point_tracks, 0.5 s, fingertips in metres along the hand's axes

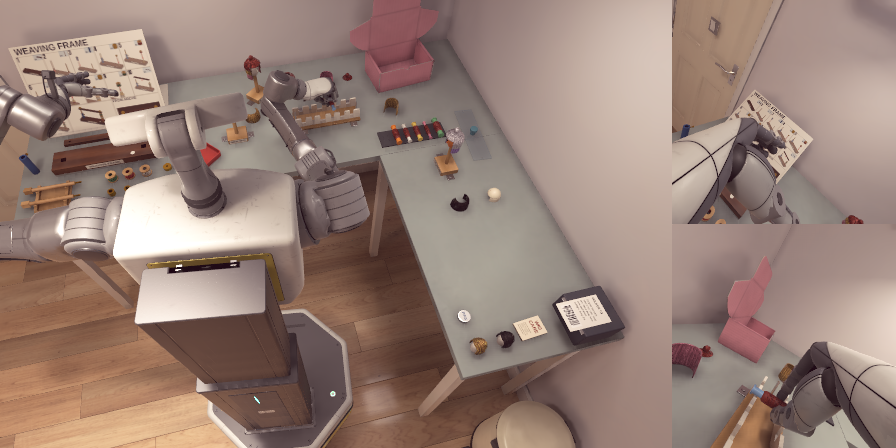R -16 -431 1538, 36 29 88, 88 -43 -22, 4, tips 16 34 135, 17 60 135, 7 49 68, -11 46 60. L -608 -357 1124, 56 -37 74, 82 39 -42, 104, tips 9 10 133, 25 -112 135, 6 -113 135, -11 -113 131. Base. Camera 1954, -1 -53 -85
0: (316.5, 79.8, 1.432)
1: (327.4, 101.3, 1.541)
2: (333.2, 98.0, 1.536)
3 thumb: (0.016, 0.034, 0.135)
4 index: (0.017, 0.060, 0.135)
5 middle: (0.007, 0.049, 0.068)
6 ring: (-0.011, 0.046, 0.060)
10: (48.0, 90.4, 1.035)
11: (111.6, 89.6, 1.097)
12: (83.1, 77.1, 1.150)
13 thumb: (0.009, 0.010, 0.133)
14 index: (0.025, -0.112, 0.135)
15 middle: (0.006, -0.113, 0.135)
16 ring: (-0.011, -0.113, 0.131)
base: (0.000, 0.000, 0.000)

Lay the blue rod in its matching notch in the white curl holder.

0: (316.9, 83.5, 1.447)
1: (328.1, 104.9, 1.554)
2: (333.0, 102.1, 1.550)
3 thumb: (0.012, 0.049, 0.130)
4 index: (0.020, 0.048, 0.131)
5 middle: (0.007, 0.048, 0.068)
10: (48.1, 90.3, 1.035)
11: (111.7, 89.6, 1.097)
12: (83.1, 77.0, 1.150)
